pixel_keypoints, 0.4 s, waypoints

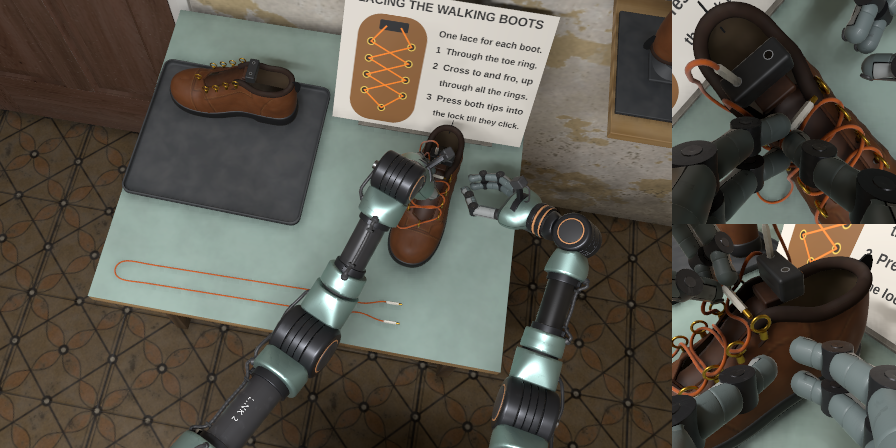R 268 -72 1382, -66 -40 64, 70 -64 32, 8, tips 0 -13 145, 12 12 147, -12 12 146. L 177 -94 1364, 32 -8 94, 48 87 -9, 0, tips 0 7 146, 12 -4 148, -12 -3 148. Base. Camera 2144, 1 -36 -93

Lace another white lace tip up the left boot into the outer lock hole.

R681478502626452501637436503t500500500i500500500m500500500 L575430501593435500586418500t500491496i500507497m500507497 B500500500
